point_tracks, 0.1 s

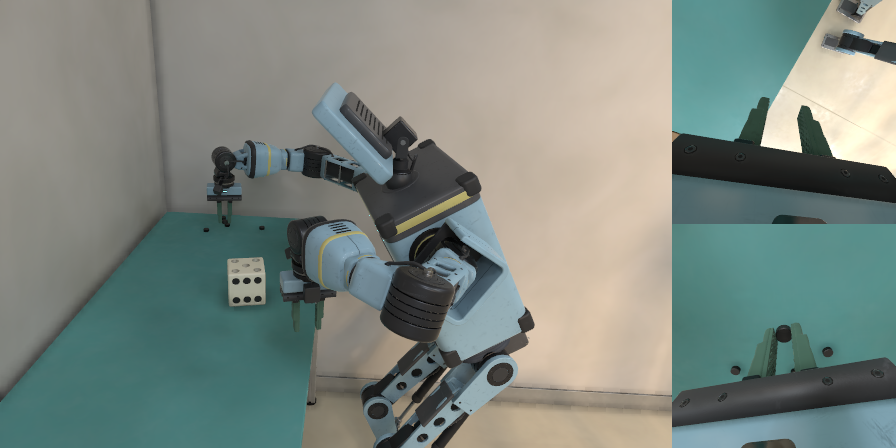R -373 -17 1796, -6 92 39, -98 2 -20, 19. L -61 213 1142, -4 92 39, 97 -6 25, 36. Base. Camera 786, 5 -92 -39
0: (223.2, 184.1, 1.750)
1: (229.7, 217.9, 1.800)
2: (218.0, 218.0, 1.793)
10: (307.4, 273.1, 1.095)
11: (319.0, 321.4, 1.149)
12: (293.4, 324.2, 1.135)
base: (0.000, 0.000, 0.000)

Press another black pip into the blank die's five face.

0: (224.2, 184.4, 1.703)
1: (229.5, 219.1, 1.752)
2: (220.4, 219.3, 1.746)
10: (307.4, 273.1, 1.095)
11: (319.0, 321.4, 1.149)
12: (293.3, 324.2, 1.135)
